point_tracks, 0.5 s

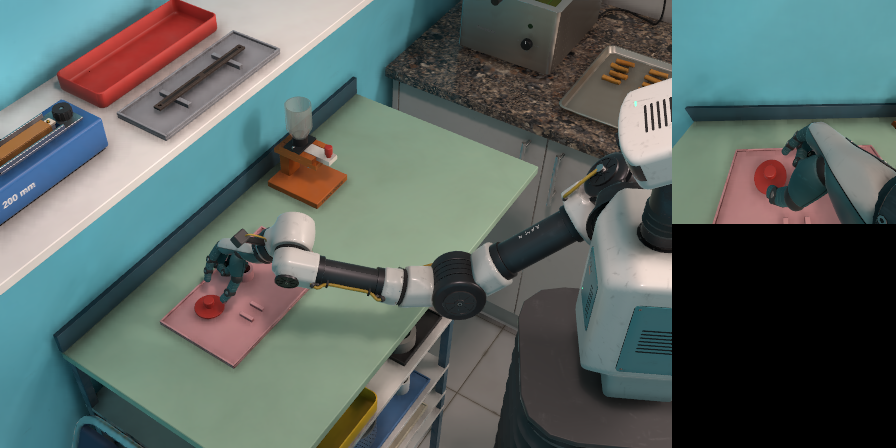R -233 120 1686, -45 82 36, -57 -57 59, 32, tips 15 14 125, 15 77 126, 6 44 74, -10 40 66, -22 39 60. Base. Camera 2244, -2 -71 -71
0: (240.6, 234.4, 1.644)
1: (222.1, 292.7, 1.671)
2: (209.1, 276.5, 1.702)
3: (0.015, 0.014, 0.125)
4: (0.015, 0.077, 0.126)
5: (0.006, 0.044, 0.074)
6: (-0.010, 0.040, 0.066)
7: (-0.022, 0.039, 0.060)
base: (0.000, 0.000, 0.000)

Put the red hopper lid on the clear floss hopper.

0: (233.3, 248.5, 1.655)
1: (213.3, 304.1, 1.687)
2: (203.8, 291.8, 1.710)
3: (0.015, 0.021, 0.125)
4: (0.015, 0.067, 0.126)
